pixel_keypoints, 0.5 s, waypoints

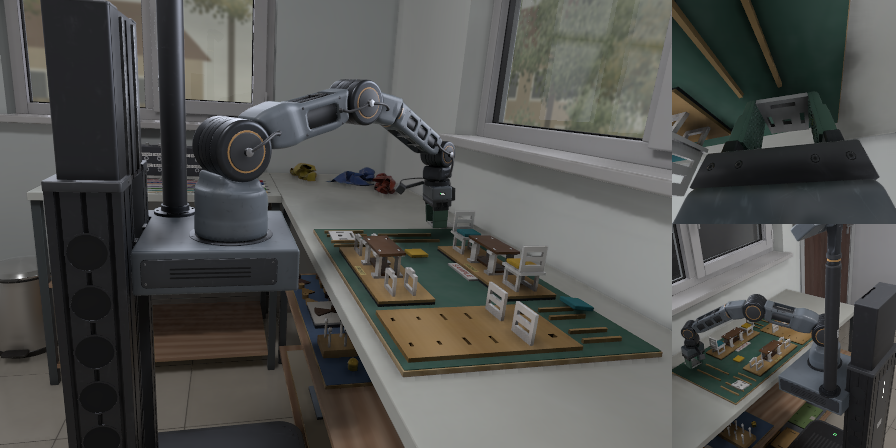R 282 -10 1327, 4 96 28, -11 -27 96, 55. Base. Camera 372, 6 -96 -26

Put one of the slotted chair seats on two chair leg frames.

R576420438571491440578484431 B500500500
